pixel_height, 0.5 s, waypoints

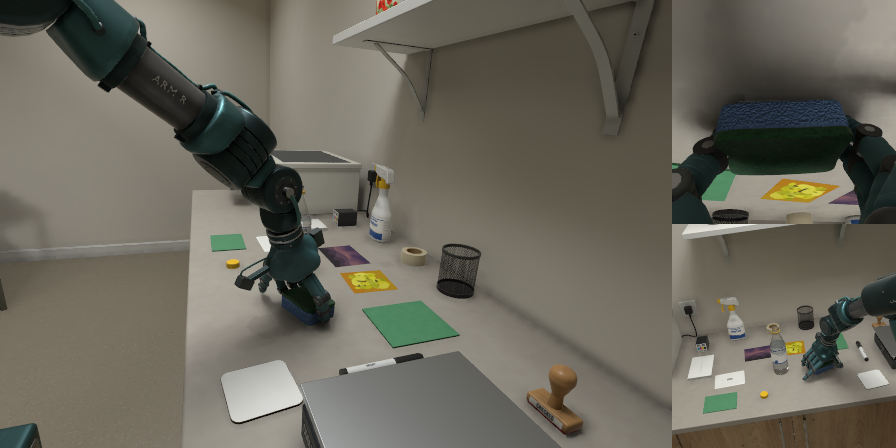R -37 347 619, 23 94 25, -67 -3 74, 80, tips 0 -50 144, 35 99 132, 12 48 146, -12 47 147, -35 63 147. Camera 368, 2 29 96, 100 -6 0

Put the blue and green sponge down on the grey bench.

R319292040498502497485t500503501i500500500m500498500r500497500l500500500
